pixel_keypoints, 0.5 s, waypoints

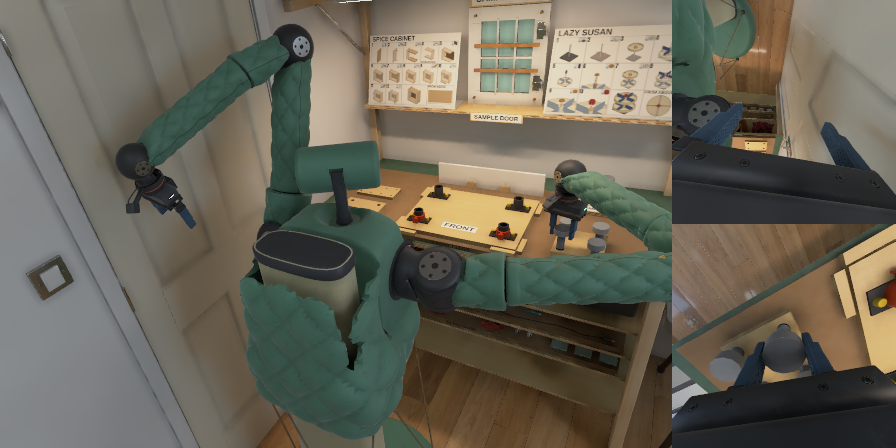R 725 28 1476, 13 85 52, -67 -30 67, 48. L -434 -21 1251, 20 61 77, -82 -33 47, 110. Base. Camera 991, -14 -85 -51

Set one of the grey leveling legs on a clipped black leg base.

R705435509711487514693483504 L319443500 B500500500
